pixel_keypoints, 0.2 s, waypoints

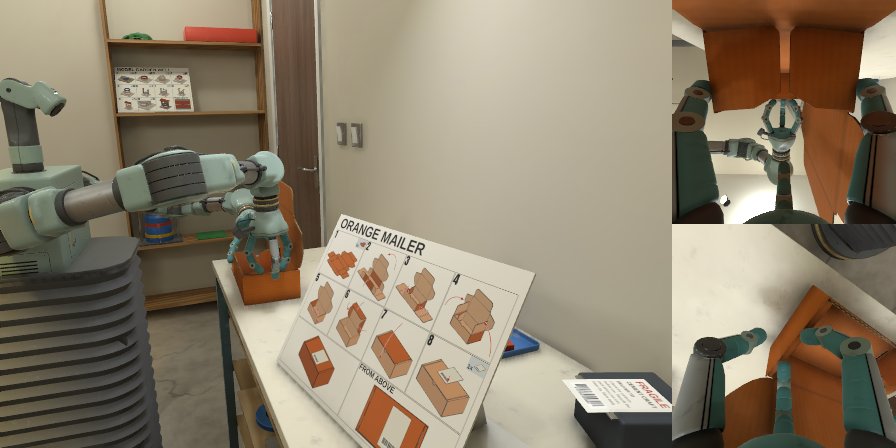R -153 108 1144, 5 96 27, -33 -24 91, 45, tips 0 -31 146, 26 14 144, -27 15 146. L -223 57 1344, 32 53 -79, 77 34 54, 142, tips 0 88 144, 75 -45 144, -71 -41 146. Base. Camera 451, -2 -97 -23

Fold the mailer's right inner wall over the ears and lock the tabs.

R432502503440581498434566504t500500500i501502504m500501501 L414496500444541499398516502t500495502i496504502m500500500 B500500500
